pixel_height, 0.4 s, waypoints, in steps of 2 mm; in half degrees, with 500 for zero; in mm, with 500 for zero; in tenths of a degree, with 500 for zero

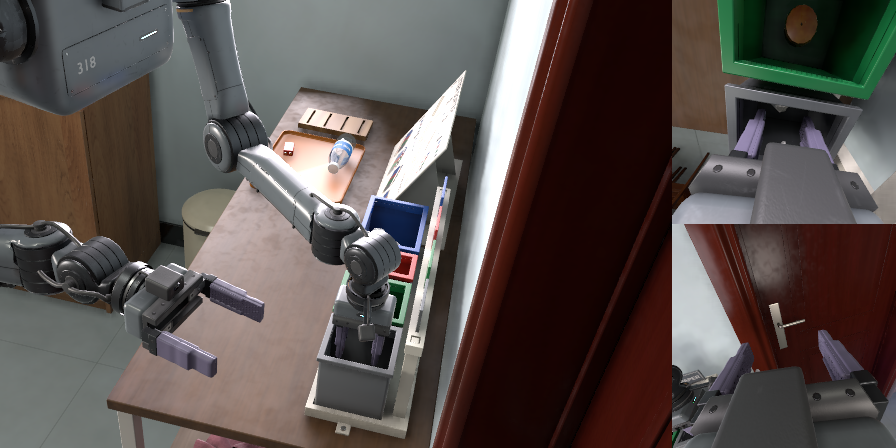R -70 629 615, 90 4 -44, -44 0 -90, 94. L 118 905 866, 0 100 0, 98 0 -22, 50. Base. Camera 1797, 5 59 80, 100 -9 0

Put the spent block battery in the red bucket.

R230334584 L361322474500497500500 B500500500
